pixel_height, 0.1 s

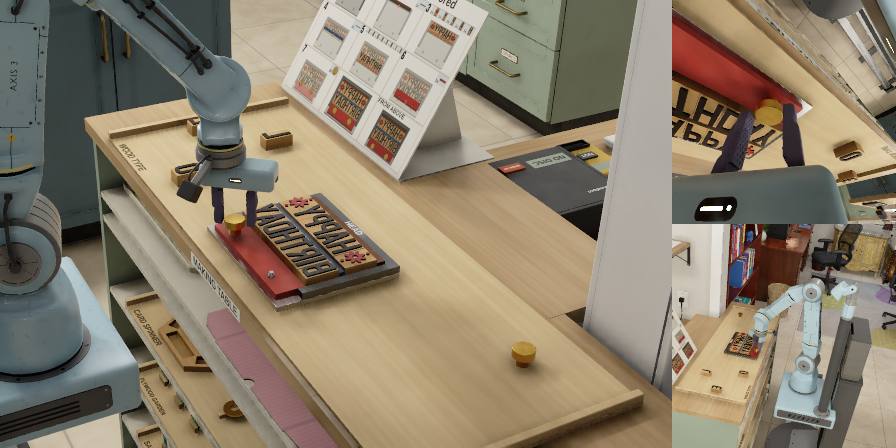R -141 802 1384, 1 100 2, -99 0 17, 35. Camera 860, 1 51 86, 100 -3 0

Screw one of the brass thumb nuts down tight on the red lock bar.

R222215058500455500500
